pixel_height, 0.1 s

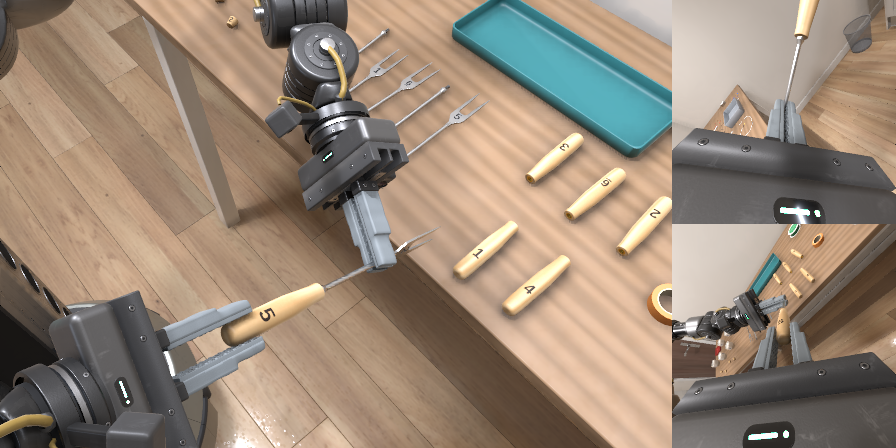R -98 439 190, 65 48 59, 32 53 -78, 19. L 12 520 297, 26 27 -93, -62 78 5, 3. Camera 664, -5 84 54, 100 5 0

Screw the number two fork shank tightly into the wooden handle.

R238331226513510511481 L377255144496498497497
